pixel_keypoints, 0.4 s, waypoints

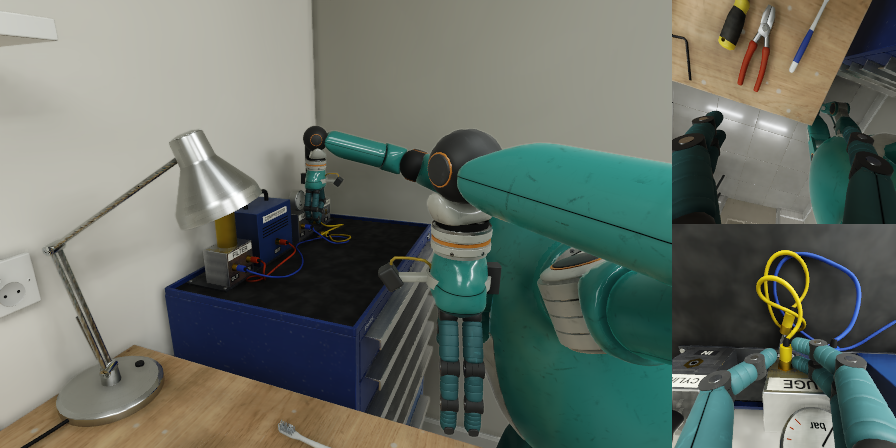R -59 -20 1265, 0 95 31, -32 30 -90, 15, tips 0 -16 145, 12 16 146, -12 16 147. L 131 168 478, 2 95 30, 13 -30 95, 126, tips 0 75 145, 12 -74 147, -12 -74 147. Base. Camera 418, -2 -95 -30

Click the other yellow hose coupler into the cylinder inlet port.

R491419472494477477489483469t500499501i500501500m500502500 L620573499
